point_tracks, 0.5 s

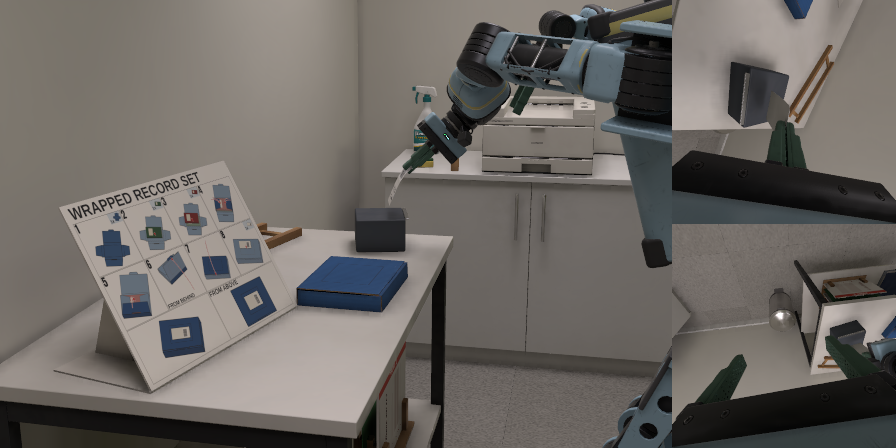R 440 -286 2249, -41 87 28, -12 25 -96, 110. L 165 -128 2074, -74 65 16, -67 -72 -19, 0. Base. Camera 564, -1 -97 -24
0: (538.8, 60.0, 2.216)
1: (514.0, 102.1, 2.312)
2: (517.5, 108.7, 2.187)
10: (448.9, 129.9, 2.055)
11: (405.4, 162.5, 2.072)
12: (411.3, 169.1, 2.076)
base: (0.000, 0.000, 0.000)

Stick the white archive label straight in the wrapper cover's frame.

0: (538.8, 59.9, 2.216)
1: (514.0, 102.0, 2.312)
2: (517.5, 108.6, 2.187)
10: (437.7, 106.4, 2.004)
11: (398.3, 145.8, 2.009)
12: (404.6, 151.4, 2.016)
